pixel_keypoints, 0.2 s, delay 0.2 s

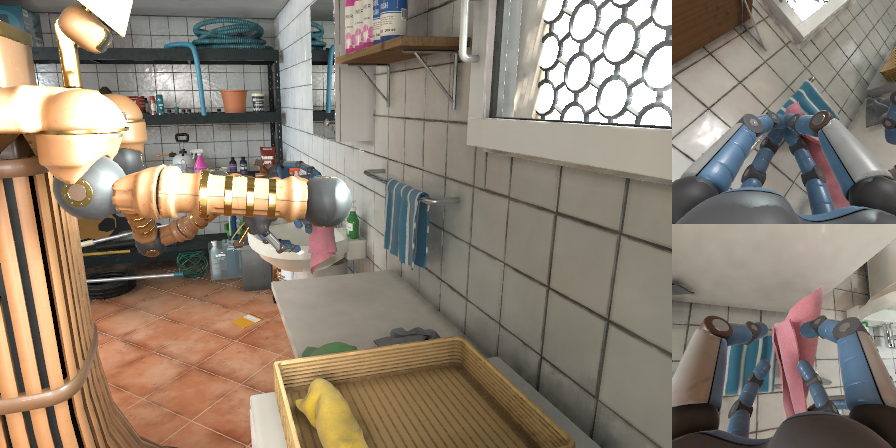R -118 35 1430, 69 48 53, 1 -75 66, 70, tips 0 -45 179, 45 0 179, 0 45 179, -45 0 179. L -61 -141 1482, 89 -7 -45, -42 23 -88, 1, tips 0 12 178, 8 1 178, 0 -9 176, -12 -3 178. Base. Camera 611, -1 -97 -25

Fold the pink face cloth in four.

R433487495463534497464502493t500500500i500500500m500500500r500500500 L444439488479431501480430496t500482489i476499483m500522485r525503483 B500500500
